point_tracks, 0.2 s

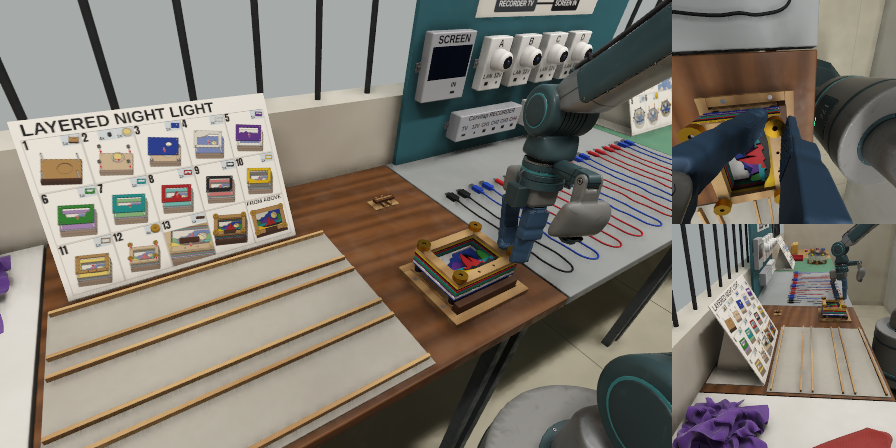R 323 54 664, -2 89 46, 17 46 -87, 22. Base. Camera 503, 5 -81 -59
0: (535.4, 190.6, 0.609)
1: (510.3, 247.2, 0.683)
2: (524.3, 259.8, 0.646)
base: (0.000, 0.000, 0.000)

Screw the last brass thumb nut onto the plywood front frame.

0: (536.9, 191.4, 0.610)
1: (512.8, 250.8, 0.674)
2: (513.3, 256.1, 0.657)
